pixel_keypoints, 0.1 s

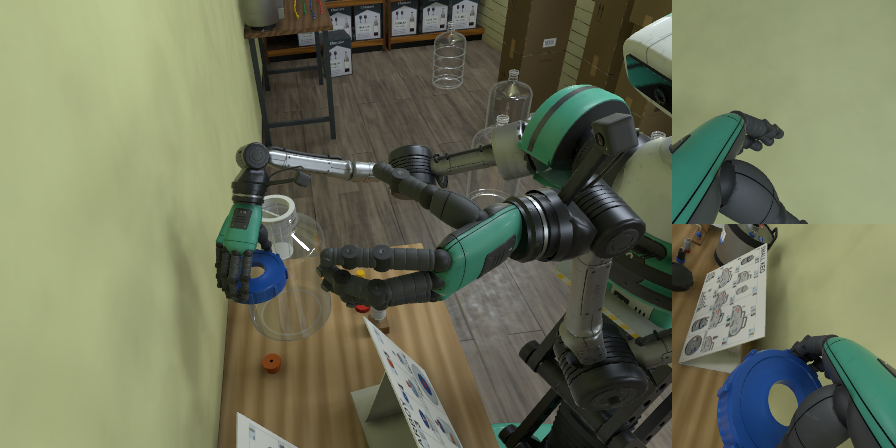R -154 95 968, 6 80 60, -25 60 -76, 96, tips 17 -20 120, 21 111 120, 4 111 124, -12 108 121, -28 104 103. L 22 -8 439, -92 -32 24, 40 -68 61, 96, tips 15 12 123, 21 -106 124, 4 -106 125, -13 -107 122, -28 -104 102. Base. Camera 1763, -7 -78 -62

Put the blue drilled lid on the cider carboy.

R411473534433520530409576534t494522504i502485504m503476502r498489503l500500500 L661551500 B500500500
